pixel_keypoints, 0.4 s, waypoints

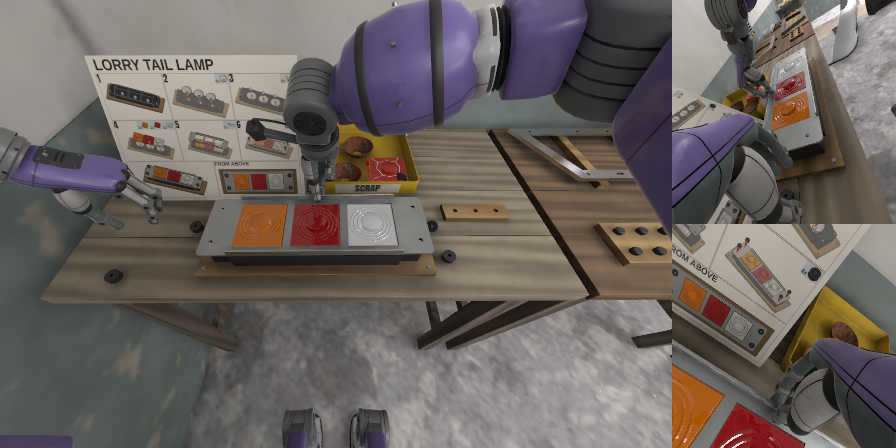R -39 -63 502, 1 80 60, 2 -60 80, 0, tips 15 39 124, 24 52 124, 6 53 124, -10 43 56. L -341 -9 404, 0 59 81, -93 30 -21, 38, tips 15 -20 125, 24 -73 125, 6 -73 125, -10 -40 66. Base. Head 0 54. Camera 436, 0 -58 -81

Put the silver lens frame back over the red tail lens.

R475368499479459498480451498t507545470i494480489m498477484r500500500 L235406500281497501315484499t500500500m500500500r500500500 B500500500 E500499
